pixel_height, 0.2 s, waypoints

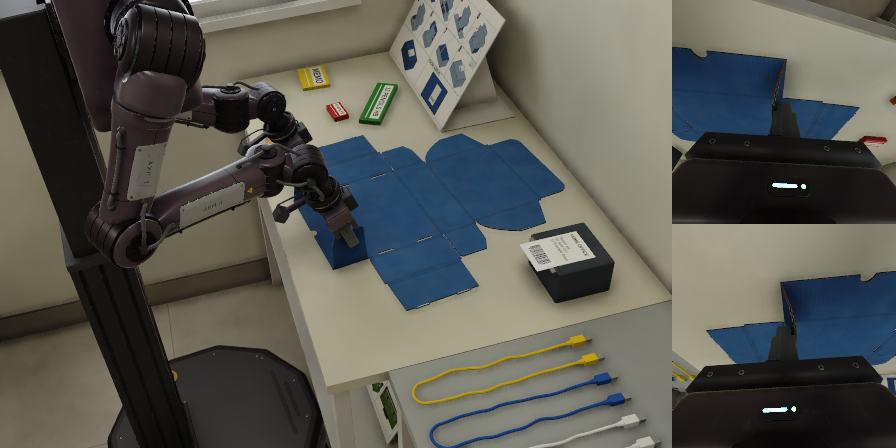R -51 1033 1178, 32 94 12, -36 0 93, 0. L -142 1033 1410, 31 94 13, -37 0 93, 0. Base. Camera 1099, -5 64 76, 100 8 0

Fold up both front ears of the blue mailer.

R347241040500499500501 L312186040500500499501 B500500500
